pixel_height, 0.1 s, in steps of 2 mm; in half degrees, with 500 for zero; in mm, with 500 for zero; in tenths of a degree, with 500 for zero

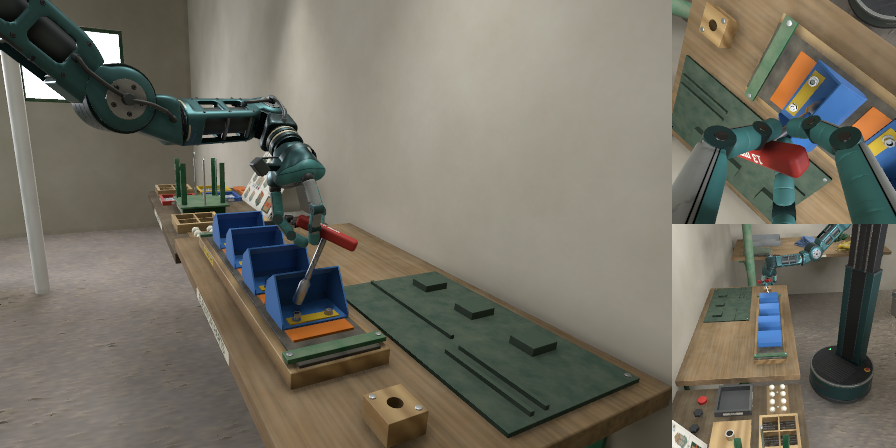R -35 209 692, 26 92 -28, -46 37 81, 8, tips 0 -11 152, 10 6 152, -12 7 153. Base. Camera 1242, 1 26 97, 100 -4 0

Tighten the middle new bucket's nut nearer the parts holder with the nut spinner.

R305236517500500499498t500501500i499499499m502499499 B500500500
